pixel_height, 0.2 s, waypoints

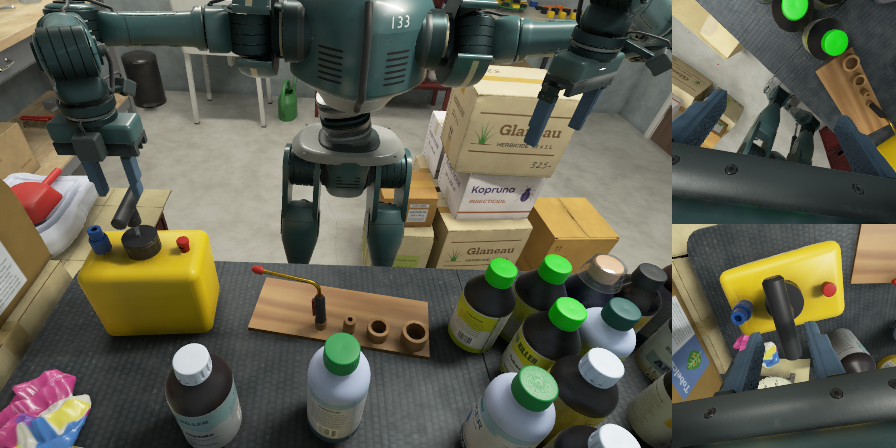R -325 395 509, 0 100 1, 100 0 6, 42. L 378 293 586, 0 100 -1, -85 0 -53, 110. Base. Camera 731, 4 66 75, 100 -6 0

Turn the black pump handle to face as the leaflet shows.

R122195318500498499500 L555128438 B500500500
